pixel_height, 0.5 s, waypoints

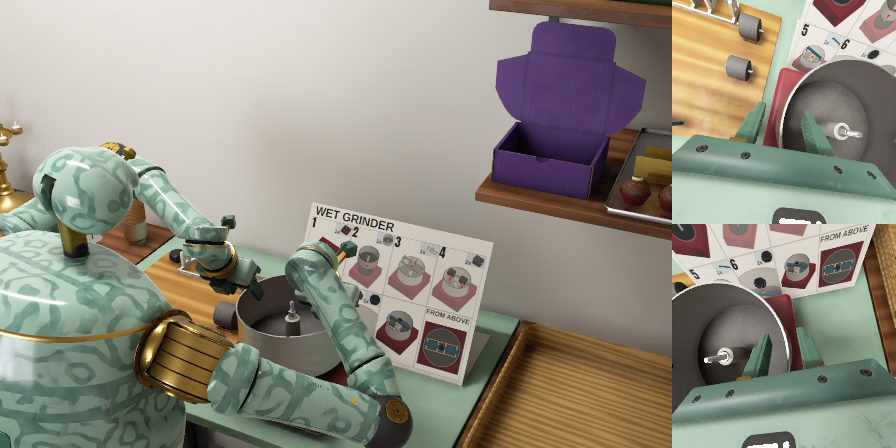R -5 931 1309, 23 84 50, 91 0 -42, 36. L -197 929 1397, 24 84 49, 91 -2 -42, 50. Base. Camera 1133, -1 49 87, 100 2 0

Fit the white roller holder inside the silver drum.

R373296262501509500500 L235255243500504500500 B500500500
